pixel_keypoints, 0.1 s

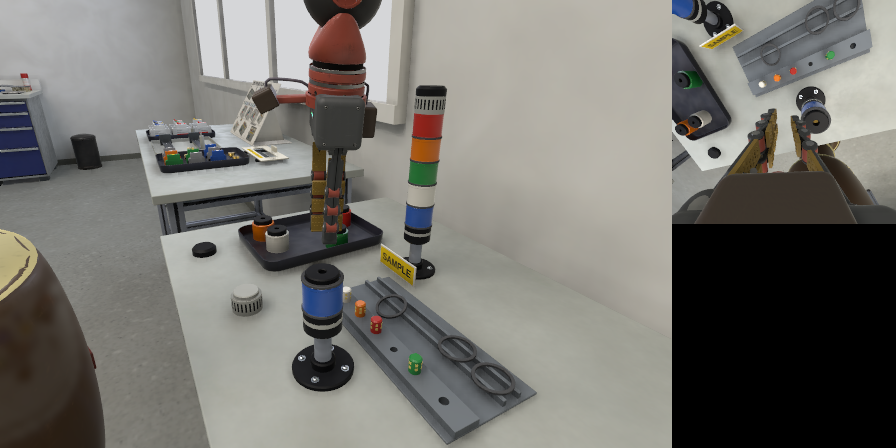R -11 0 523, -6 85 52, 15 52 -84, 22. Camera 405, 1 -92 -39

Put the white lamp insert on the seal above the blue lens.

R504395610501498592500523581
